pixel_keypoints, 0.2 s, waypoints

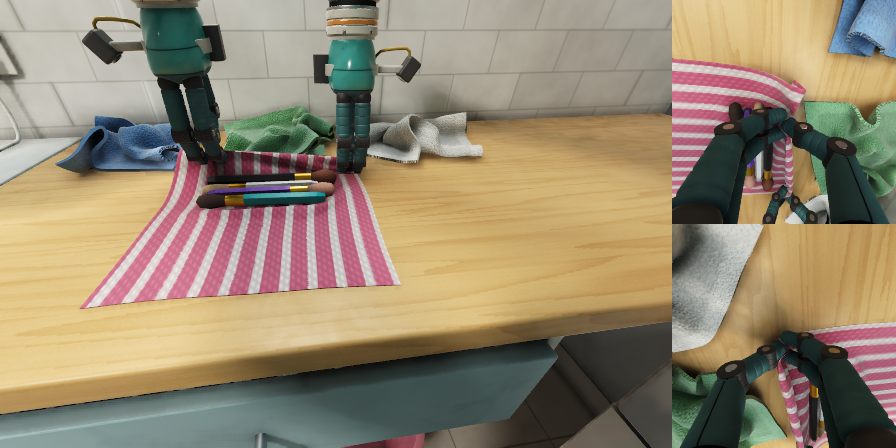R 19 -90 410, 0 86 51, 7 51 -86, 0, tips 0 -5 146, 12 4 147, -12 5 147. L -158 -92 362, 0 78 63, -13 -62 77, 0, tips 0 5 143, 12 -5 144, -12 -5 145. Base. Head -11 35. Camera 1059, 0 -82 -57

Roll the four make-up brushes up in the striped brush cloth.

R514265503t500527483i500476487m500479489 L343224500t500482489i500515492m500516492 B500500500
